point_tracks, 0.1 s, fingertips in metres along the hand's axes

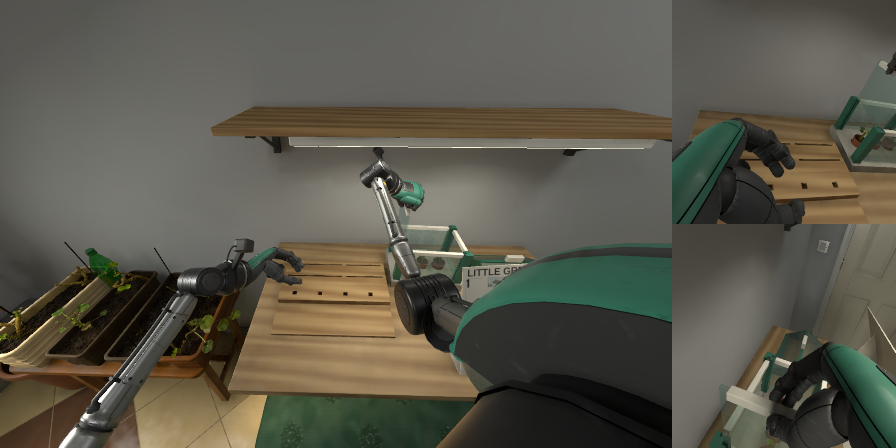R 235 -67 745, 16 44 88, 99 -9 -13, 8, tips 15 33 125, 23 57 126, 6 55 125, -10 42 58, -22 41 52. L -97 124 567, 76 47 45, 12 58 -81, 30, tips 15 -24 124, 24 -69 125, 6 -69 125, -10 -40 66, -22 -39 60. Base. Head -31 36. Camera 696, 0 -81 -58
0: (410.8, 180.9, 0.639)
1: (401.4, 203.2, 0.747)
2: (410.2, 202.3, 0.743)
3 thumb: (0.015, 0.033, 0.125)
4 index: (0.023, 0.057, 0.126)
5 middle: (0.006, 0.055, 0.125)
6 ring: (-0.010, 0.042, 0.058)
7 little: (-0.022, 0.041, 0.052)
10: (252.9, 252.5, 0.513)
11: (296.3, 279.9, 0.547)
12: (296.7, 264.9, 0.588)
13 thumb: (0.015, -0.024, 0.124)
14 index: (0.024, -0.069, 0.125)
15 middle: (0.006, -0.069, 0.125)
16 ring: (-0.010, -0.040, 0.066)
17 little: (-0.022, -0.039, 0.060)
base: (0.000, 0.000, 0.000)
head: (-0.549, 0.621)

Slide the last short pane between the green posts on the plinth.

0: (411.3, 182.5, 0.641)
1: (402.7, 204.1, 0.749)
2: (408.8, 203.6, 0.746)
3 thumb: (0.015, 0.040, 0.122)
4 index: (0.023, 0.055, 0.125)
5 middle: (0.006, 0.051, 0.123)
7 little: (-0.021, 0.041, 0.052)
10: (252.9, 252.6, 0.513)
11: (296.4, 279.9, 0.547)
12: (296.7, 264.9, 0.587)
16 ring: (-0.011, -0.040, 0.066)
17 little: (-0.021, -0.039, 0.060)
head: (-0.548, 0.621)
